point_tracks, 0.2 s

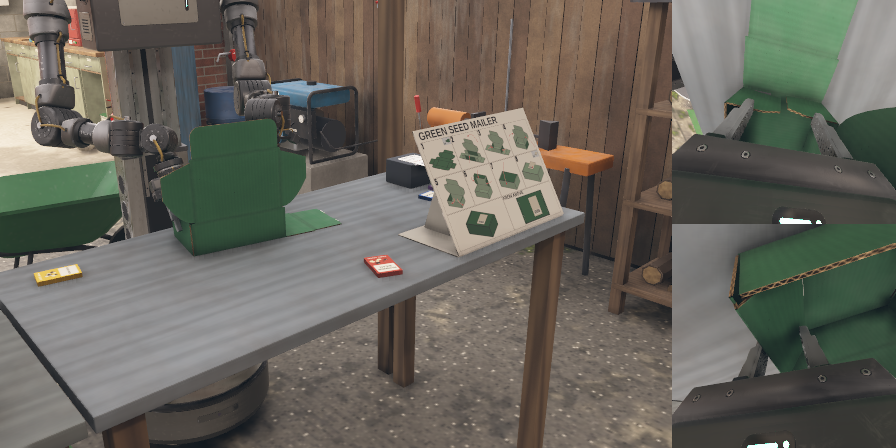R -348 -3 1535, 33 94 3, 86 -31 40, 42. L -163 -71 1630, 5 93 35, 48 29 -83, 81. Base. Camera 574, -2 -94 -34
0: (171.1, 174.1, 1.532)
1: (175.6, 226.0, 1.523)
2: (200.6, 217.8, 1.548)
10: (265.9, 148.4, 1.588)
11: (278.3, 200.0, 1.588)
12: (262.5, 190.0, 1.672)
base: (0.000, 0.000, 0.000)

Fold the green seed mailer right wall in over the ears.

0: (179.0, 183.4, 1.543)
1: (181.3, 234.2, 1.528)
2: (200.2, 230.2, 1.548)
10: (266.5, 152.7, 1.593)
11: (278.8, 204.2, 1.593)
12: (263.0, 193.7, 1.678)
